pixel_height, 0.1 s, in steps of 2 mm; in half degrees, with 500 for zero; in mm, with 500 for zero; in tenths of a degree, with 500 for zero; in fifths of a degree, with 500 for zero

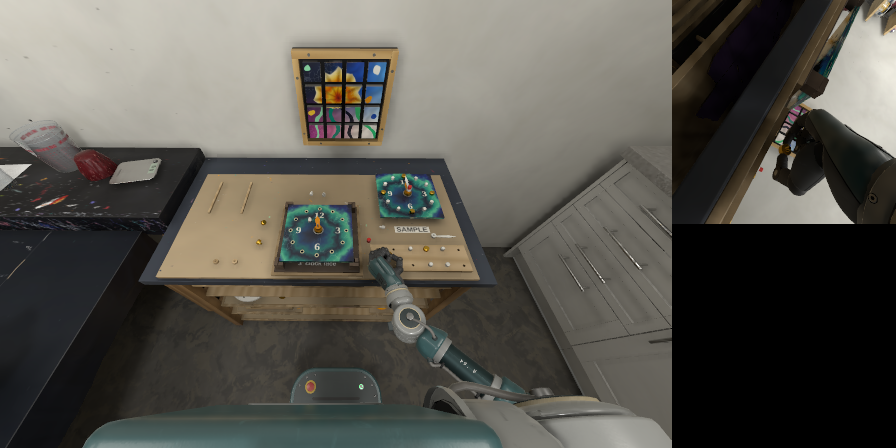R 163 602 334, 46 18 87, -88 0 47, 6, tips 17 32 106, 19 60 107, 6 45 66, -10 42 58, -22 41 52. Base. Head 0 54. Camera 1454, 0 81 59, 100 0 0

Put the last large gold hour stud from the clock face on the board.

R389251424500500500496t500502499i501496498m500500500r500500500l500500500
